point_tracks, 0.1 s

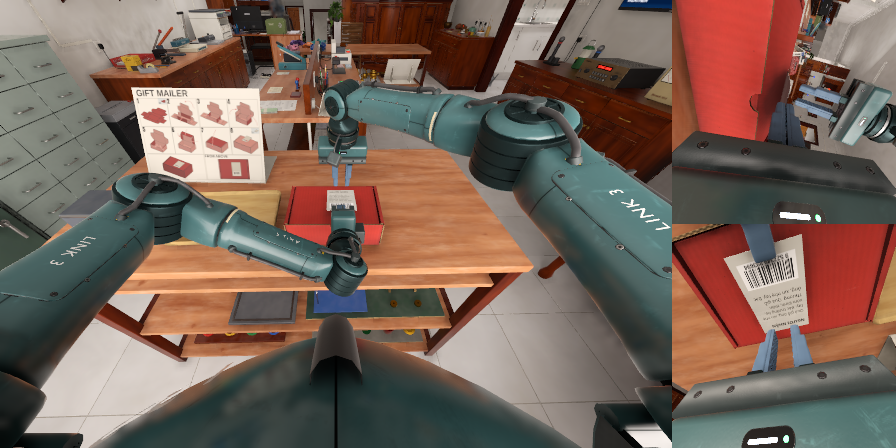R 15 -117 603, 0 59 81, -100 0 0, 20. L 13 -33 553, -1 -56 83, 0 -83 -56, 0. Base. Head 0 46. Camera 476, 0 -70 -71
0: (341.6, 140.1, 0.506)
1: (347.7, 179.6, 0.603)
2: (333.1, 179.6, 0.603)
10: (342.1, 239.6, 0.453)
11: (340.3, 206.0, 0.547)
12: (340.2, 213.1, 0.558)
base: (0.000, 0.000, 0.000)
head: (0.000, 0.795)

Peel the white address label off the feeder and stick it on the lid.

0: (341.6, 141.7, 0.508)
1: (347.7, 180.8, 0.605)
2: (333.1, 180.9, 0.605)
10: (342.2, 239.7, 0.453)
11: (340.4, 206.2, 0.547)
12: (340.3, 213.2, 0.558)
head: (0.000, 0.794)
